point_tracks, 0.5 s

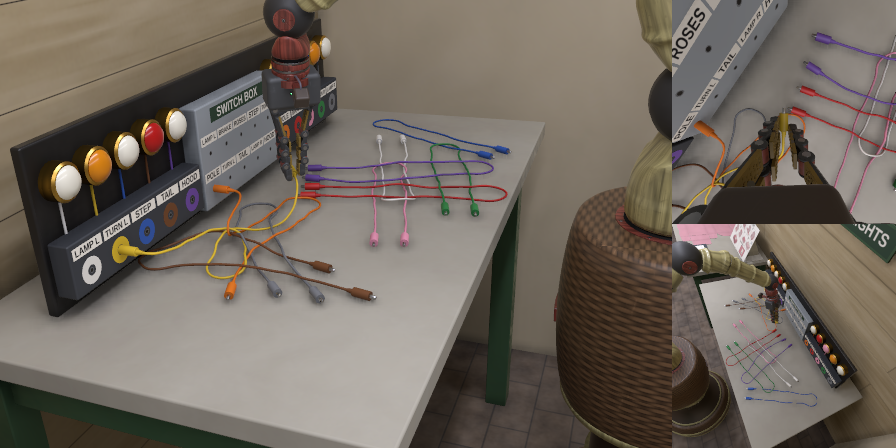R -76 -106 1327, -1 83 55, 96 -16 25, 12. Base. Camera 1331, -4 -91 -42
0: (290.7, 102.6, 1.260)
1: (283.8, 165.4, 1.323)
2: (301.3, 162.9, 1.331)
base: (0.000, 0.000, 0.000)

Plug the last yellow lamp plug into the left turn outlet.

0: (268.7, 97.0, 1.266)
1: (259.4, 162.4, 1.315)
2: (268.8, 157.5, 1.337)
